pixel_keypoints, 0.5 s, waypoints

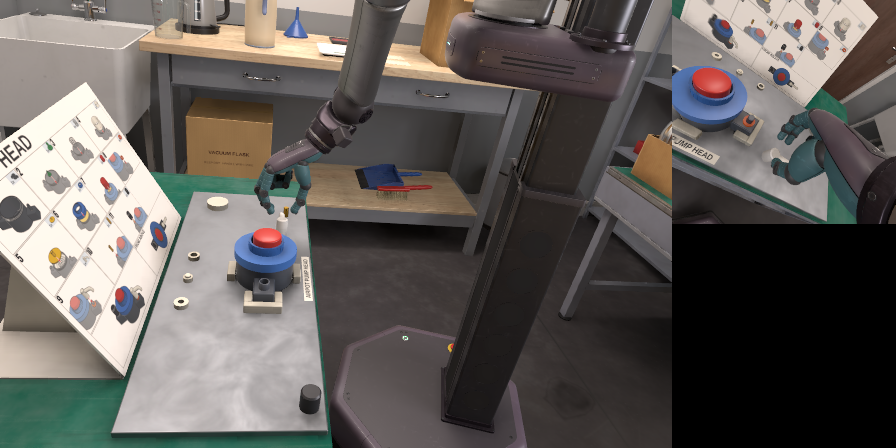R -102 -33 932, -11 90 42, -99 -5 -15, 30, tips 16 26 123, 23 71 125, 6 71 125, -10 40 65, -21 39 59. Camera 512, 12 -86 -49

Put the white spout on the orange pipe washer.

R451405524460494517432491516t499495501i500501501m500501501r500500501l500500501
